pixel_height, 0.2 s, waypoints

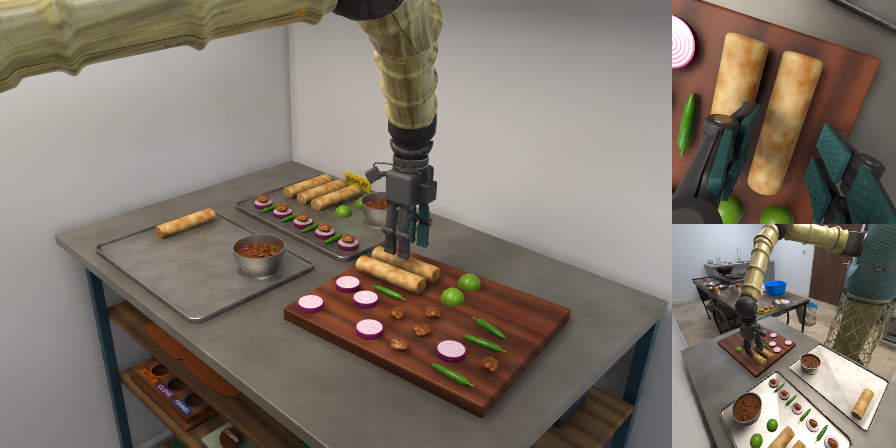R 133 552 1073, 0 100 0, 64 0 77, 51. Base. Camera 639, 0 43 90, 100 0 0

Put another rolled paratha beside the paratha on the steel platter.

R406240088500500500500 B500500500
